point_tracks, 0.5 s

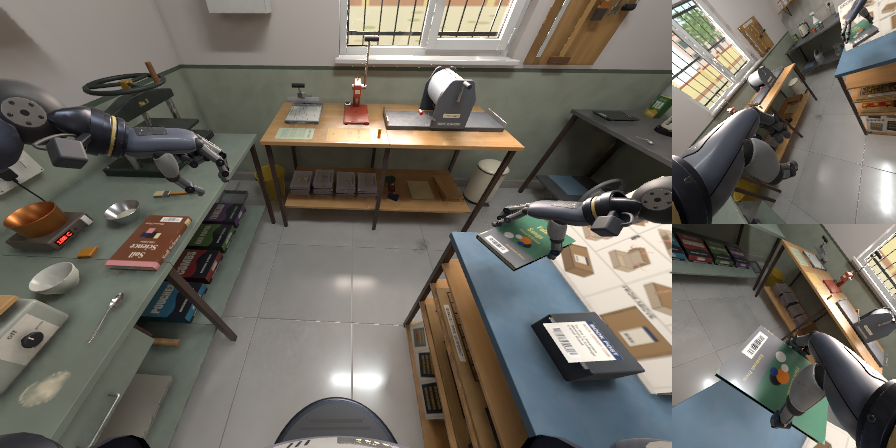R 448 39 541, 0 70 72, -46 -63 62, 96, tips 1 -13 119, 22 113 121, 3 108 123, -13 105 120, -31 110 98. L -251 -84 448, 20 55 81, -74 63 -24, 36, tips 15 -21 124, 24 -72 126, 6 -72 125, -10 -40 66, -21 -39 60. Base. Head 0 46. Camera 589, 0 -70 -72
0: (555.6, 200.7, 0.455)
1: (545.9, 256.4, 0.505)
2: (498.8, 223.7, 0.577)
3: (0.001, -0.013, 0.119)
4: (0.022, 0.113, 0.121)
5: (0.003, 0.108, 0.123)
6: (-0.013, 0.105, 0.120)
7: (-0.031, 0.110, 0.098)
10: (159.4, 127.2, 0.352)
11: (197.0, 189.4, 0.442)
12: (221.7, 173.1, 0.455)
13: (0.015, -0.021, 0.124)
14: (0.024, -0.072, 0.126)
15: (0.006, -0.072, 0.125)
16: (-0.010, -0.040, 0.066)
17: (-0.021, -0.039, 0.060)
base: (0.000, 0.000, 0.000)
head: (-0.001, 0.800)

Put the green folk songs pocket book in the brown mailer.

0: (555.9, 200.5, 0.454)
1: (545.5, 255.9, 0.505)
2: (499.4, 223.8, 0.575)
3: (-0.001, 0.002, 0.121)
4: (0.022, 0.111, 0.122)
5: (0.004, 0.099, 0.124)
6: (-0.012, 0.090, 0.122)
7: (-0.031, 0.111, 0.099)
13: (0.014, -0.020, 0.124)
15: (0.007, -0.071, 0.125)
16: (-0.010, -0.040, 0.067)
17: (-0.021, -0.039, 0.059)
base: (-0.063, 0.000, -0.001)
